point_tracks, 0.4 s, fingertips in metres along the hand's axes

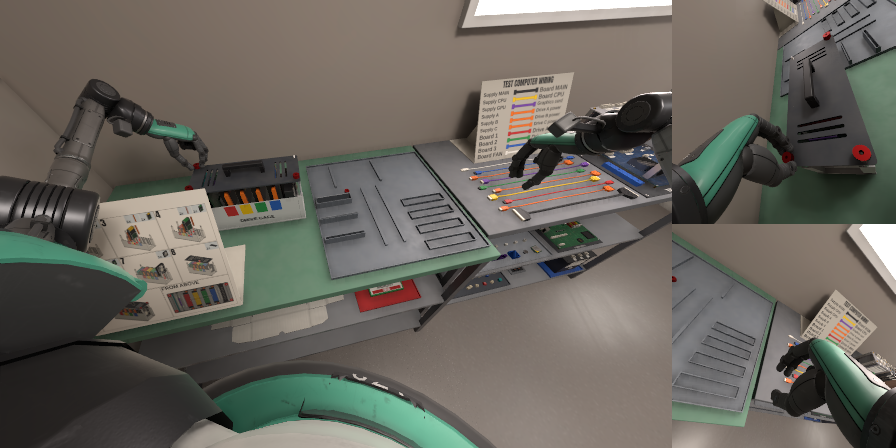R 436 -107 523, 2 65 76, 2 -76 65, 28, tips 15 25 124, 24 68 125, 7 68 125, -10 40 66, -21 39 60. L -412 -177 658, 0 64 77, -81 45 -38, 14, tips 17 -31 125, 24 -59 126, 8 -62 127, -10 -43 56, -22 -42 51. Base. Head 17 49. Camera 571, -1 -64 -77
0: (560.1, 127.4, 0.432)
1: (527.0, 184.0, 0.508)
2: (516.3, 171.1, 0.539)
3 thumb: (0.015, 0.025, 0.124)
4 index: (0.024, 0.068, 0.125)
5 middle: (0.007, 0.068, 0.125)
6 ring: (-0.010, 0.040, 0.066)
7 little: (-0.021, 0.039, 0.060)
10: (171.8, 122.6, 0.566)
11: (188.6, 164.7, 0.652)
12: (200.6, 160.7, 0.665)
13 thumb: (0.017, -0.031, 0.125)
14 index: (0.024, -0.059, 0.126)
15 middle: (0.008, -0.062, 0.127)
16 ring: (-0.010, -0.043, 0.056)
17 little: (-0.022, -0.042, 0.051)
base: (0.000, 0.000, 0.000)
head: (0.288, 0.849)

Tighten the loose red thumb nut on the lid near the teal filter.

0: (560.1, 127.4, 0.432)
1: (527.0, 183.9, 0.508)
2: (516.4, 171.1, 0.539)
4 index: (0.024, 0.067, 0.125)
5 middle: (0.007, 0.068, 0.126)
7 little: (-0.021, 0.039, 0.059)
10: (169.4, 117.3, 0.556)
11: (184.1, 161.7, 0.639)
12: (201.4, 156.0, 0.657)
13 thumb: (0.015, -0.026, 0.125)
14 index: (0.024, -0.069, 0.125)
15 middle: (0.006, -0.068, 0.125)
16 ring: (-0.010, -0.041, 0.063)
17 little: (-0.021, -0.039, 0.057)
head: (0.287, 0.847)
